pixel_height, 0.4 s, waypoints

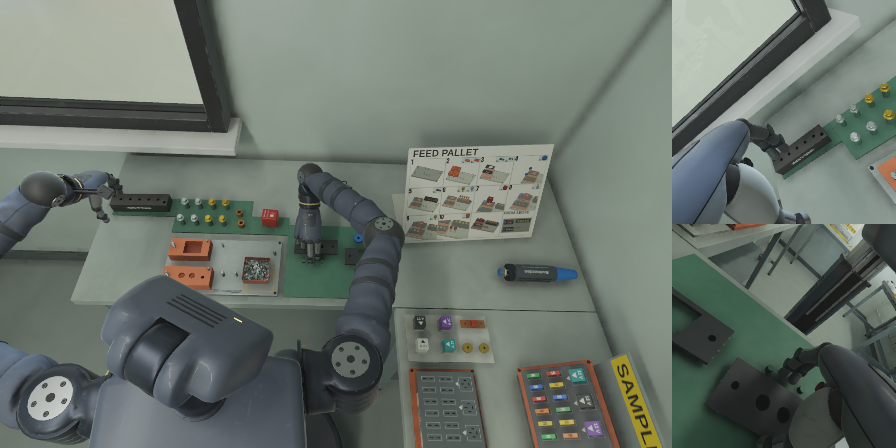R -17 1045 596, 0 100 -7, -1 -7 -100, 67, tips 15 5 124, 24 87 125, 6 87 125, -10 40 66, -21 39 60. L -523 834 587, -1 100 1, -1 1 -100, 69, tips 15 -5 124, 23 -88 126, 6 -89 126, -10 -40 66, -21 -39 60. Camera 1062, 4 84 55, 100 -5 0

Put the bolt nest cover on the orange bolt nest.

R313251016500500501499t500502500m500500500r500500500l500500500 L110203227500500500501t500501500i500499500m500500500r500500500l500500500
